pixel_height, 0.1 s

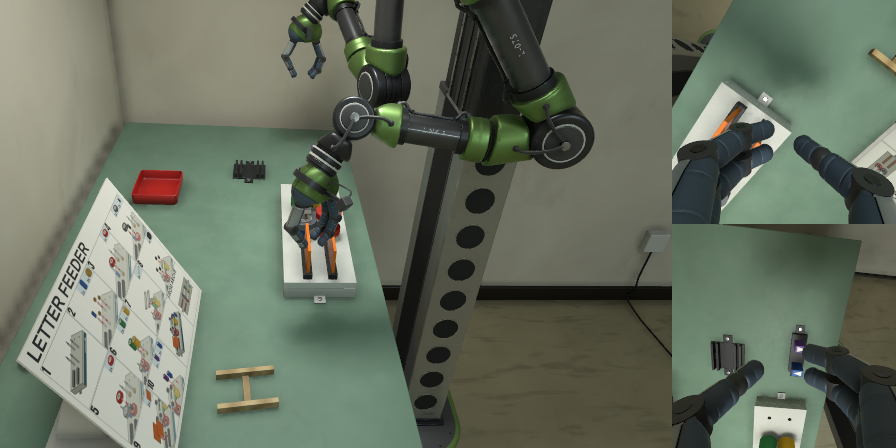R -47 517 1529, 0 100 0, 96 0 29, 34, tips 0 -26 145, 12 24 146, -12 25 146. L 6 598 844, 0 100 1, -78 0 -63, 17, tips 0 17 145, 12 -17 147, -12 -16 146. Base. Camera 773, 5 55 83, 100 -9 0

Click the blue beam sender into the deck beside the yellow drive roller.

R302071256500500500501t500501500i500500500m500499500 L310240178499491499501t500500500i500500500m500500500 B500500500
